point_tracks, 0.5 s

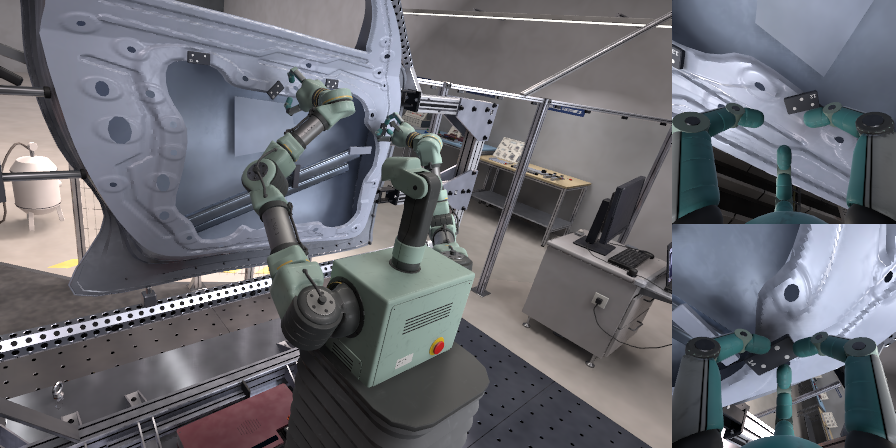R 183 -370 1569, -58 -45 68, 78 -55 30, 30, tips 0 -25 133, 17 10 131, -21 12 133. L -125 -402 1232, -55 -40 73, -54 84 5, 48, tips 0 32 133, 28 -16 133, -28 -16 132. Base. Camera 1775, 15 -91 -38
0: (404.7, 135.9, 1.487)
1: (378.1, 129.3, 1.561)
2: (387.8, 123.1, 1.576)
3: (0.000, -0.025, 0.133)
4: (0.017, 0.010, 0.131)
5: (-0.021, 0.012, 0.133)
10: (313.9, 96.0, 1.144)
11: (287.4, 98.7, 1.233)
12: (299.4, 79.5, 1.230)
13: (0.000, 0.032, 0.133)
14: (0.028, -0.016, 0.133)
15: (-0.028, -0.016, 0.132)
base: (0.000, 0.000, 0.000)

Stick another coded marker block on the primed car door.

0: (401.2, 134.6, 1.501)
1: (376.4, 127.1, 1.576)
2: (383.1, 122.9, 1.587)
3: (0.000, -0.022, 0.131)
5: (-0.018, 0.008, 0.131)
10: (313.8, 95.9, 1.144)
11: (287.3, 98.8, 1.233)
12: (299.4, 79.4, 1.230)
14: (0.027, -0.016, 0.132)
15: (-0.027, -0.015, 0.132)
